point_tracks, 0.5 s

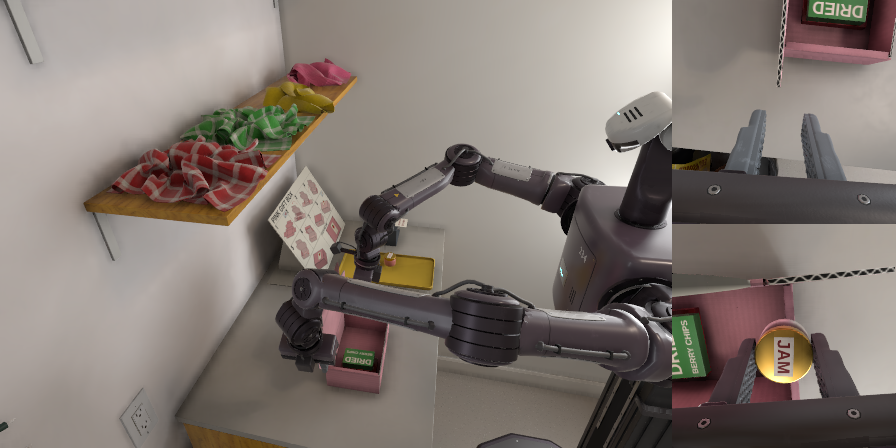R 66 205 1149, -11 83 55, 21 -52 83, 42. L -43 312 898, 12 65 75, 98 6 -21, 28. Base. Camera 911, -5 -85 -53
0: (364.8, 262.7, 1.083)
1: (356.7, 303.1, 1.123)
2: (360.3, 288.4, 1.175)
10: (305.9, 340.8, 0.808)
11: (325.9, 365.7, 0.893)
12: (304.9, 362.7, 0.903)
base: (0.000, 0.000, 0.000)

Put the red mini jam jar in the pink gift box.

0: (359.8, 302.1, 1.075)
1: (351.9, 340.8, 1.117)
2: (355.4, 325.5, 1.164)
10: (305.8, 341.2, 0.807)
11: (325.8, 366.0, 0.893)
12: (304.8, 363.1, 0.903)
